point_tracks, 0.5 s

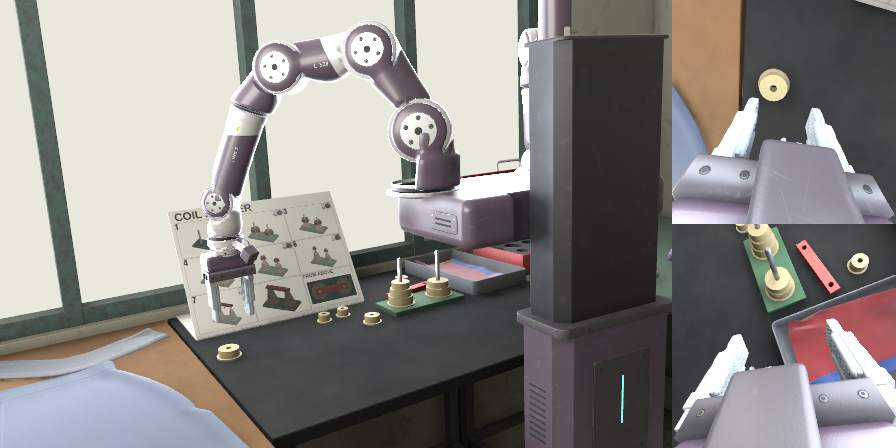R 374 21 1468, -59 80 -7, -30 -13 94, 93. L -204 174 1173, 7 98 19, 87 -15 47, 57. Base. Camera 460, -7 -98 -18
0: (513.8, 192.9, 1.476)
1: (498.9, 235.0, 1.414)
2: (474.3, 228.3, 1.521)
10: (225.8, 251.9, 1.150)
11: (250.4, 306.3, 1.191)
12: (213.4, 315.0, 1.155)
base: (0.000, 0.000, 0.000)

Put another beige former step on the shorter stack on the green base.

0: (513.6, 192.9, 1.476)
1: (498.7, 235.1, 1.414)
2: (474.1, 228.4, 1.521)
10: (222.0, 288.3, 1.156)
11: (246.0, 341.6, 1.197)
12: (209.0, 351.0, 1.160)
